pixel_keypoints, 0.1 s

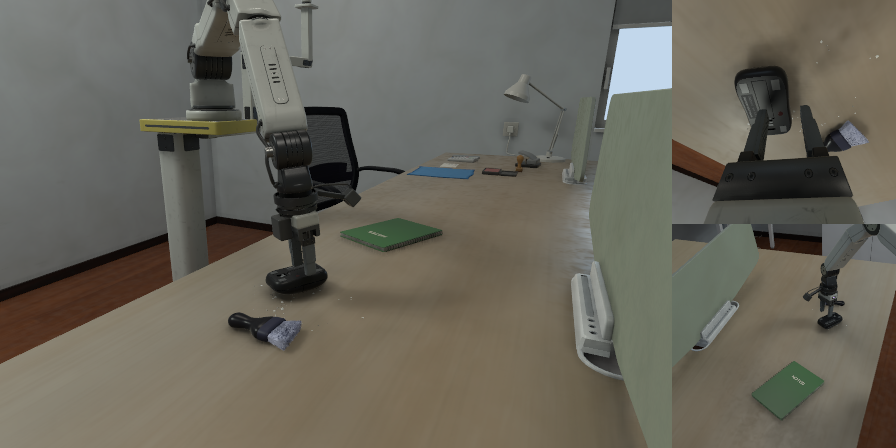R -54 65 724, 8 94 33, 53 24 -82, 36. Camera 1071, 1 -96 -28

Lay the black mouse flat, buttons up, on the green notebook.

R460451501
